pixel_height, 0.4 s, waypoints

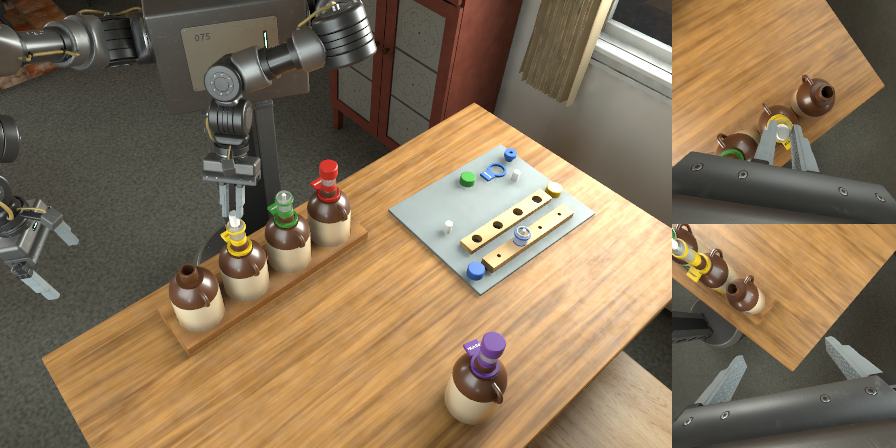R -493 844 625, 26 97 0, 1 0 -100, 110. L -220 930 832, -6 92 -39, -99 0 15, 19. Base. Camera 1234, 0 76 65, 100 0 0

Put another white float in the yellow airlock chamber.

R060264389500500500500 L232214292500500500494 B500500500
